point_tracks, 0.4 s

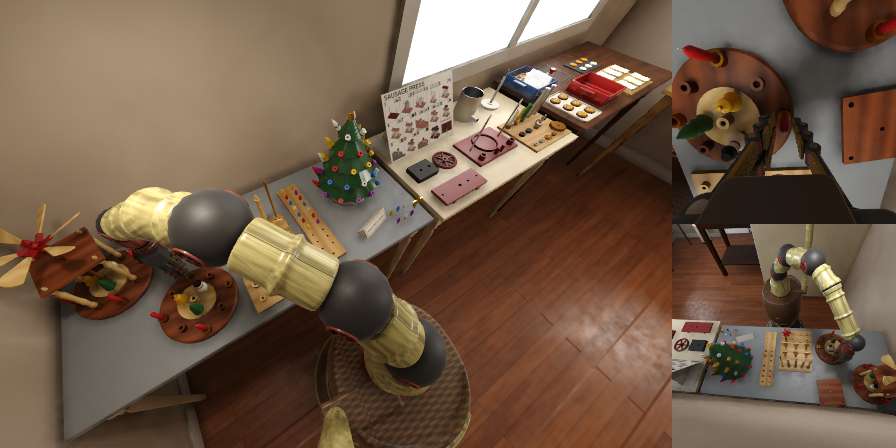R -513 149 815, 0 54 84, -53 -71 46, 28. Base. Camera 1589, 1 -54 -84
0: (158.8, 252.0, 0.714)
1: (182.4, 273.7, 0.804)
2: (179.0, 262.3, 0.826)
base: (0.000, 0.000, 0.000)

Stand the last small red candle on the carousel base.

0: (156.7, 250.7, 0.706)
1: (180.8, 272.8, 0.796)
2: (177.4, 261.3, 0.818)
